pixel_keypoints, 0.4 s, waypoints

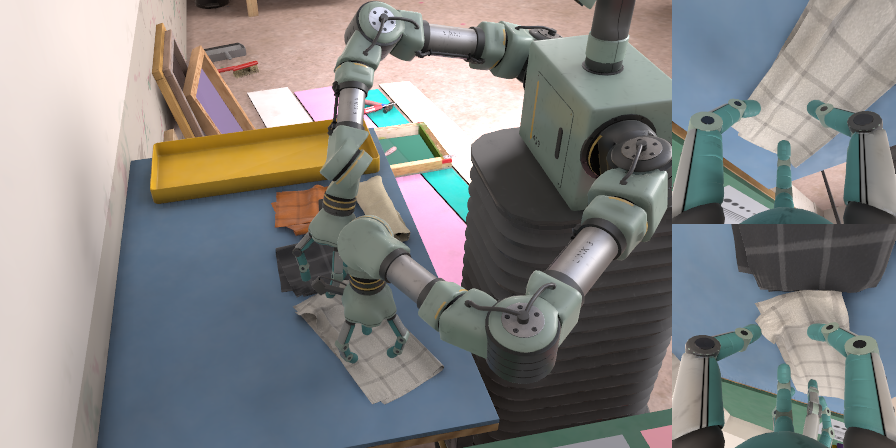R -20 107 1299, -16 89 42, 95 25 -17, 60, tips 0 -38 146, 33 19 147, -33 19 147. L 61 213 1200, 6 78 62, -12 -61 78, 61, tips 0 38 147, 33 -19 146, -33 -19 146. Base. Camera 961, -5 -78 -62

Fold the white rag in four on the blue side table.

R533496494505568506548584500t500500500i500500500m500500500 L517599508517644509523698506t500500500i500500500m500500500 B500500500
